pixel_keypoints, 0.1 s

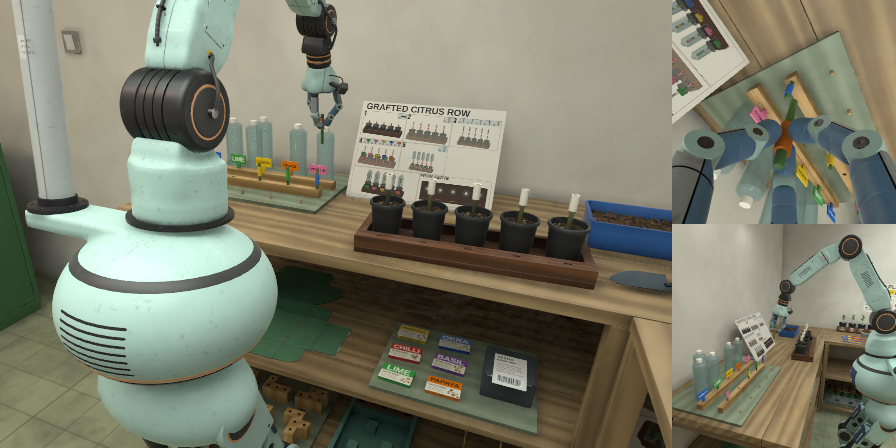R -35 -268 1223, 4 79 61, -99 13 -11, 8, tips 0 -11 146, 11 6 146, -10 6 146. Base. Camera 474, 2 -92 -39

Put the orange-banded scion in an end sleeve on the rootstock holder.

R501278477508347476499347478t500508496i490494494m510494494 B500500500
